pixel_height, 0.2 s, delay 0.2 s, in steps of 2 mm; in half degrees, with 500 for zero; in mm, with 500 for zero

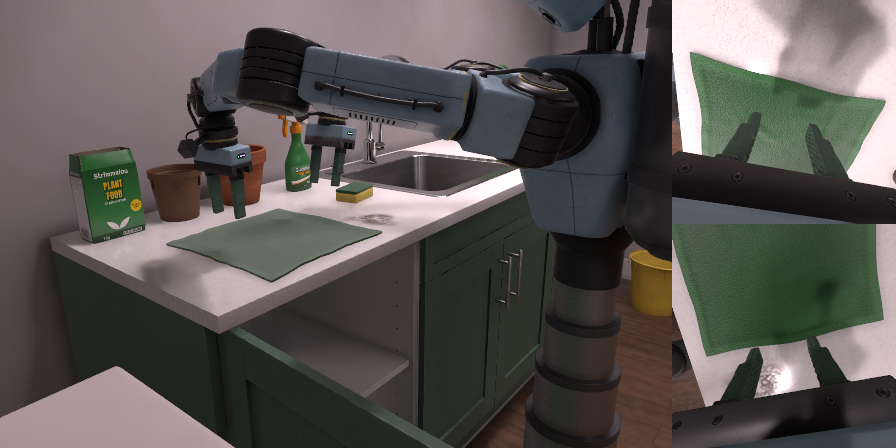R -35 267 1207, -16 97 -18, -75 0 66, 54. L -211 269 990, 3 100 4, -76 0 65, 54. Camera 1277, -1 30 96, 100 3 0

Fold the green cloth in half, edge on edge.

R324178505 L208207508501500500500
